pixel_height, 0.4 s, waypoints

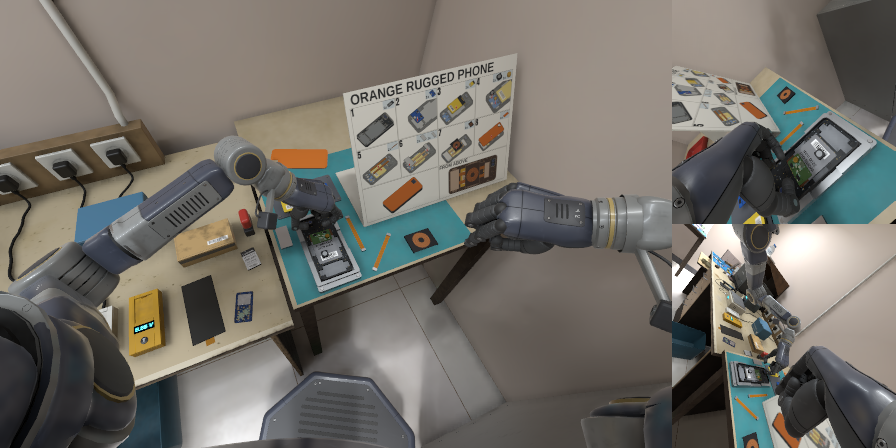R 204 382 226, -37 89 27, -88 -43 20, 0, tips 21 44 80, 17 48 124, 6 43 74, -10 40 66, -22 39 60. L -40 546 359, 0 100 0, -98 0 -21, 18, tips 16 -20 107, 18 -62 108, 7 -43 74, -10 -40 66, -22 -39 59. Base. Head 6 56. Camera 604, 0 83 56, 100 0 0

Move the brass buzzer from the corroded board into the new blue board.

R472240222t500500500i500500500m500499500r500500500l500500500 L322222045500500499488t501491499i500504499m500500500r500500499l500500500 B500500500 E499500
